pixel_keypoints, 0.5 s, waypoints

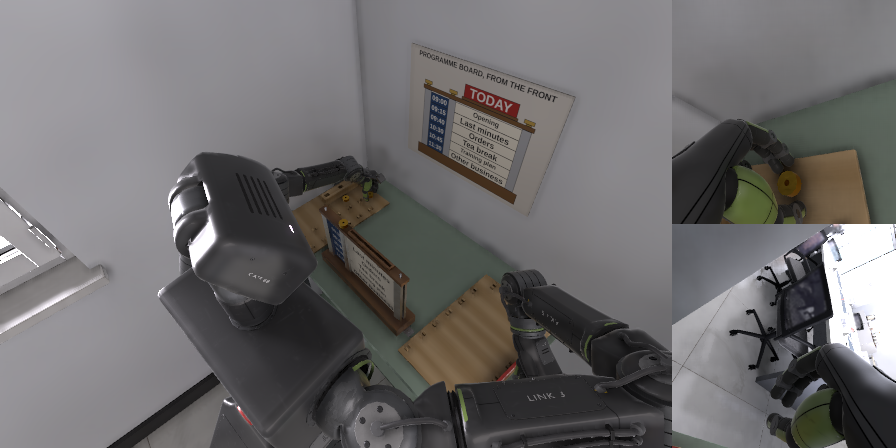R 379 339 719, -19 82 55, 43 57 -70, 13, tips 15 33 124, 24 61 125, 6 60 125, -10 40 66, -21 39 60. L 127 -113 1329, 12 67 73, -47 69 -56, 37, tips 15 -21 125, 24 -73 126, 6 -73 125, -10 -40 66, -22 -39 60. Base. Camera 939, -12 -67 -73

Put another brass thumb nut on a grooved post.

R716694500t500500500i500501500m500500500r500500499l500500500 L531416500531459504535448496t500490500i500512500m500509500r500500500l501500499 B500500500
